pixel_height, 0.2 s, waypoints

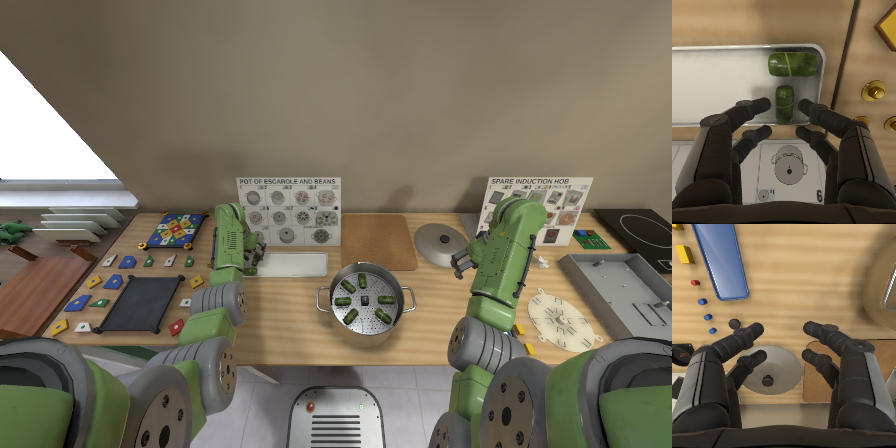R 412 625 342, 0 100 0, -100 0 0, 43, tips 18 -30 146, 18 30 146, -18 30 146, -18 -30 146. L -334 773 497, 0 100 7, -100 0 4, 29, tips 18 23 146, 18 -23 146, -18 -23 146, -18 23 146. Base. Head 0 49. Camera 827, 0 76 65, 100 0 0

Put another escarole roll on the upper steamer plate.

R467270202500500500501t500499501i500500501m500500501r500500501 L254256037500499499501t500500500i500501500m500501500r500500500 B500500500 E499500
